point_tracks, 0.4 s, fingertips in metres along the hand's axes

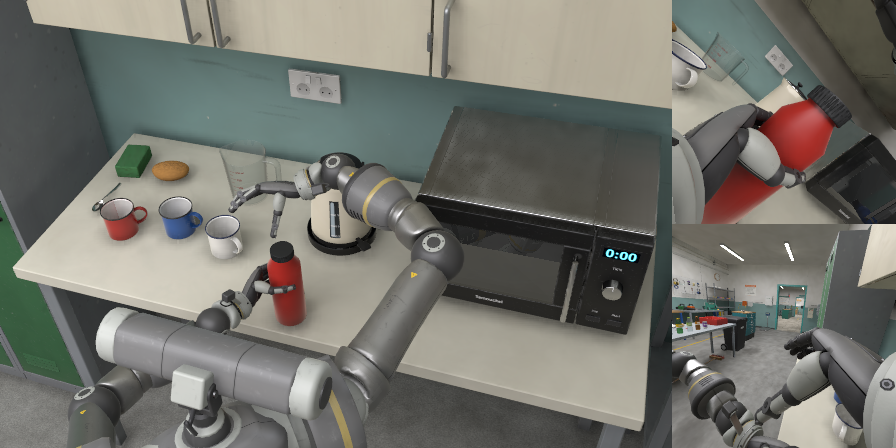R -170 -7 1578, -52 85 10, -85 -52 5, 81, tips 13 -11 103, 18 89 104, 3 89 106, -11 90 102, -24 88 85. L -104 115 1712, 99 -15 6, 14 69 -71, 61, tips 12 -5 104, 17 -82 106, 3 -75 106, -11 -77 102, -24 -80 90. Camera 1368, -5 -74 -67
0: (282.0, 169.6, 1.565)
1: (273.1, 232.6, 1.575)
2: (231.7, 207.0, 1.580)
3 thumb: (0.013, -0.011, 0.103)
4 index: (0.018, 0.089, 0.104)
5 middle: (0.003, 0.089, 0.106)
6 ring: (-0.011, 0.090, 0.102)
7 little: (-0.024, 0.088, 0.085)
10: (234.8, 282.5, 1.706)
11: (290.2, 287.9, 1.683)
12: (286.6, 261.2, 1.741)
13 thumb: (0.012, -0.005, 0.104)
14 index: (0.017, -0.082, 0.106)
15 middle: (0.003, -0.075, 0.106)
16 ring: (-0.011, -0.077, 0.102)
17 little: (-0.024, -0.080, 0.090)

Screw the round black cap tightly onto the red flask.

0: (289.4, 171.0, 1.574)
1: (276.2, 233.1, 1.576)
2: (237.1, 205.2, 1.587)
5 middle: (0.003, 0.090, 0.106)
10: (235.0, 283.7, 1.708)
11: (290.0, 286.9, 1.692)
12: (287.1, 265.3, 1.739)
13 thumb: (0.012, -0.047, 0.094)
14 index: (0.018, -0.062, 0.108)
15 middle: (0.004, -0.064, 0.104)
16 ring: (-0.010, -0.069, 0.102)
17 little: (-0.023, -0.075, 0.092)
